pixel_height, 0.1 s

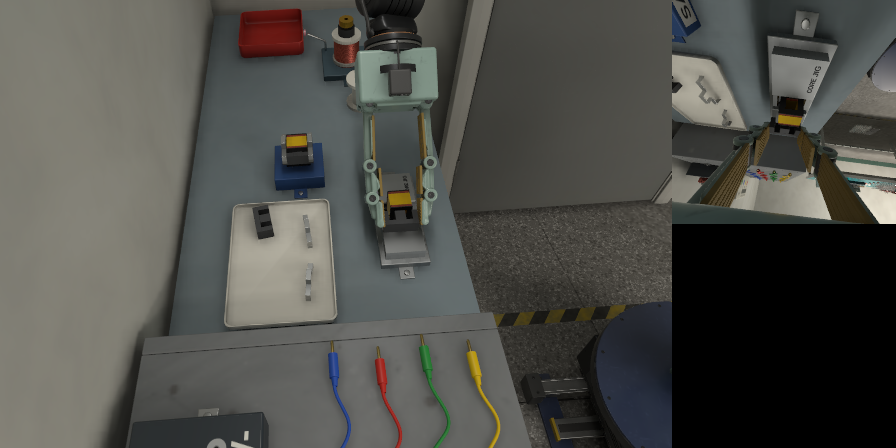R 87 623 512, 4 66 -75, 100 0 6, 54. Base. Camera 696, -2 79 62, 100 2 0

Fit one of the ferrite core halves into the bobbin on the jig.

R402211065500498499493
